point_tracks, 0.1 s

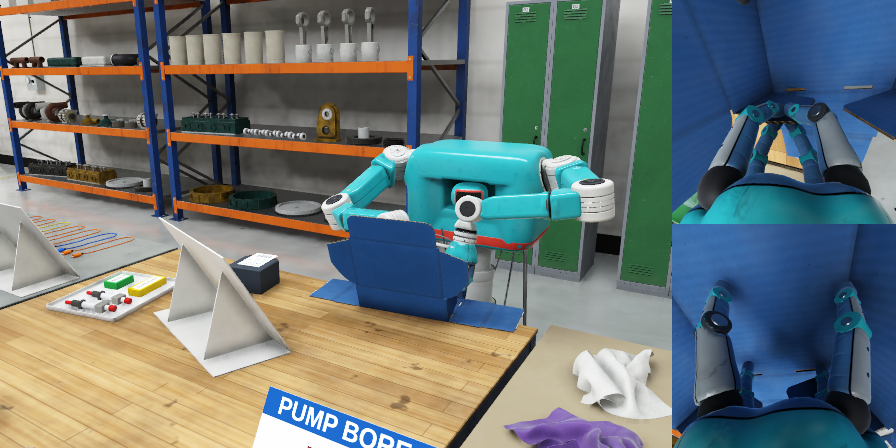R 159 205 1653, 3 96 26, -98 7 -17, 126, tips 0 -71 124, 71 0 125, 0 72 124, -68 0 125. L 308 171 1538, -18 98 7, -19 -11 98, 5, tips 0 9 123, 7 0 123, 0 -9 123, -7 0 122. Base. Camera 1454, -2 -96 -26
0: (392.0, 255.5, 1.621)
1: (417.1, 293.9, 1.665)
2: (366.6, 298.9, 1.640)
3: (0.000, -0.071, 0.124)
4: (0.071, 0.000, 0.125)
5: (0.000, 0.072, 0.124)
6: (-0.068, 0.000, 0.125)
10: (462.6, 243.8, 1.529)
11: (451.6, 287.9, 1.550)
12: (455.2, 290.0, 1.526)
13: (0.000, 0.009, 0.123)
14: (0.007, 0.000, 0.123)
15: (0.000, -0.009, 0.123)
16: (-0.007, 0.000, 0.122)
base: (0.000, 0.000, 0.000)

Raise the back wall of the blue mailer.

0: (391.7, 253.0, 1.629)
1: (416.0, 290.3, 1.679)
2: (367.4, 297.3, 1.641)
3: (0.000, -0.072, 0.123)
4: (0.076, 0.000, 0.121)
5: (0.000, 0.072, 0.123)
6: (-0.062, 0.000, 0.127)
10: (462.1, 245.5, 1.532)
11: (451.4, 289.5, 1.553)
12: (454.3, 291.3, 1.533)
13: (0.000, -0.007, 0.112)
14: (-0.013, -0.002, 0.110)
15: (0.002, 0.016, 0.106)
16: (0.010, -0.002, 0.111)
